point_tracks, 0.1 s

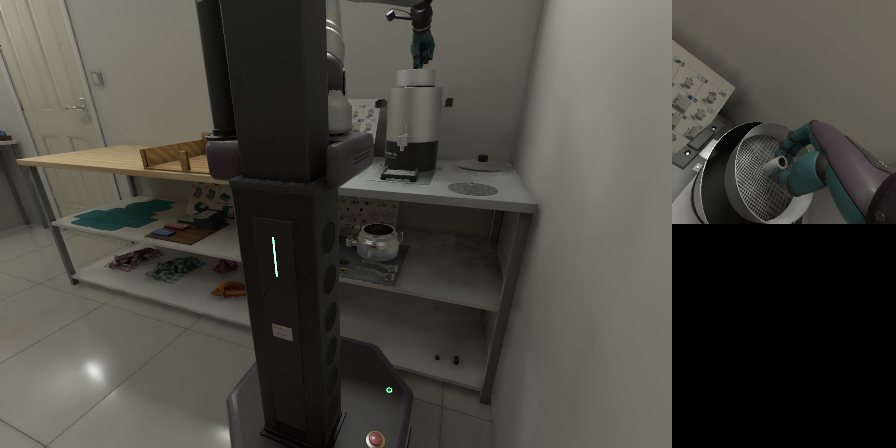R 298 -561 1154, 3 93 37, 36 -36 86, 11, tips 15 34 124, 23 61 125, 6 59 125, -10 43 56, -22 41 51. Base. Camera 1044, -2 -93 -37
0: (418.0, 33.5, 1.109)
1: (415.1, 70.7, 1.140)
2: (416.3, 71.2, 1.167)
3: (0.015, 0.034, 0.124)
4: (0.023, 0.061, 0.125)
5: (0.006, 0.059, 0.125)
6: (-0.010, 0.043, 0.056)
7: (-0.022, 0.041, 0.051)
base: (0.000, 0.000, 0.000)

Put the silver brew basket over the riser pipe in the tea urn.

0: (418.3, 36.1, 1.108)
1: (415.4, 73.5, 1.148)
2: (416.2, 73.6, 1.165)
3: (0.016, 0.049, 0.119)
4: (0.022, 0.053, 0.123)
5: (0.006, 0.052, 0.122)
6: (-0.010, 0.044, 0.055)
7: (-0.021, 0.041, 0.052)
